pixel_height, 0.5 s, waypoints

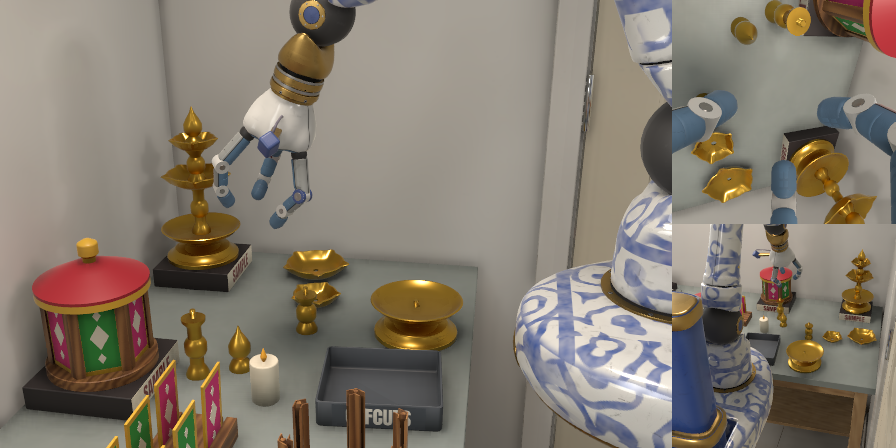R -109 321 922, -37 92 12, -74 -37 57, 55, tips 0 -41 147, 28 16 146, -28 16 146. Base. Camera 555, -1 36 93, 100 2 0

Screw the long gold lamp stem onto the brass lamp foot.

R195248180504435462501t500506500i502502501m497502501 B500500500
